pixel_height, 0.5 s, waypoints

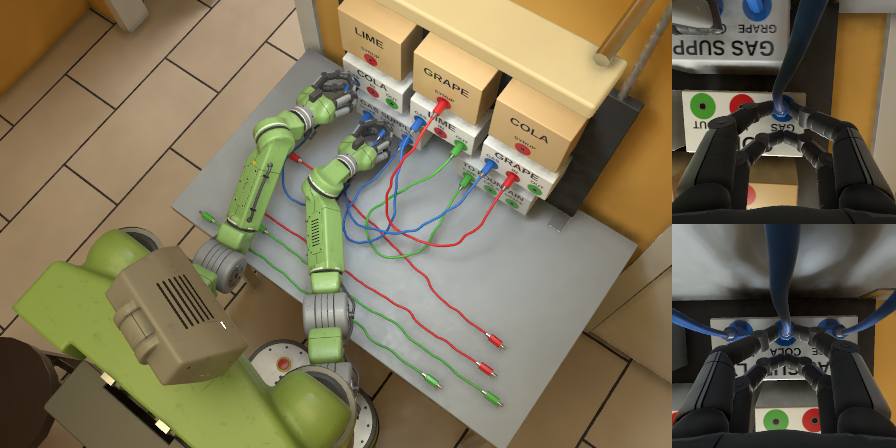R -17 1487 820, 55 38 75, -81 0 59, 10, tips 19 -11 144, 18 15 146, -18 4 143, -18 -4 143. L -96 1363 880, 61 33 72, -77 0 64, 10, tips 18 10 144, 18 -16 146, -18 -4 142, -18 4 142. Base. Camera 1571, -8 93 36, 100 9 0

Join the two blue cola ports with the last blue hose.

R387122094501498500491t499539470i500444449m500454454r500546454 L351075214500504500490t499462471i501556448m500544457r500456456 B499500501
